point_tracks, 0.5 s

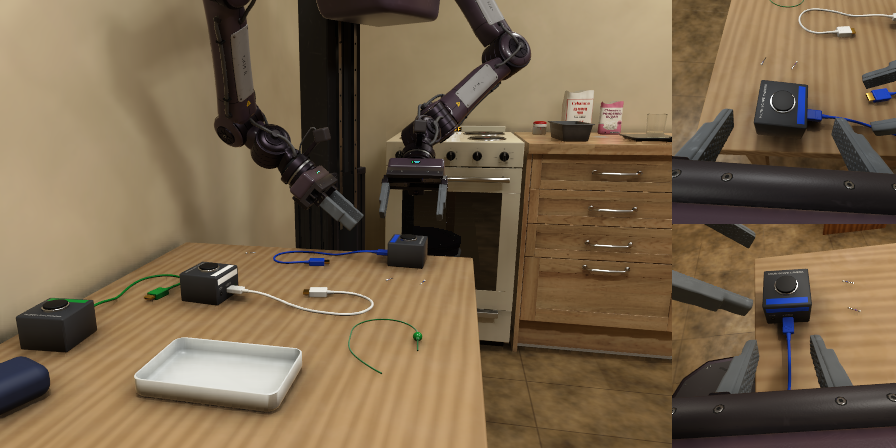R 31 -9 1001, 75 66 -4, -25 23 -94, 50. L 143 -23 1014, -19 80 -57, -97 -5 25, 97. Base. Camera 306, -1 -97 -24
0: (304.1, 176.2, 1.005)
1: (355.4, 214.1, 1.034)
2: (347.4, 222.2, 0.968)
10: (416.1, 164.4, 1.082)
11: (379.7, 209.5, 1.028)
12: (441.1, 212.0, 0.999)
base: (0.000, 0.000, 0.000)

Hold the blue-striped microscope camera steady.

0: (303.9, 176.4, 1.005)
1: (355.3, 214.3, 1.034)
2: (347.2, 222.4, 0.968)
10: (416.2, 185.6, 1.051)
11: (380.7, 233.1, 0.998)
12: (436.3, 236.9, 0.970)
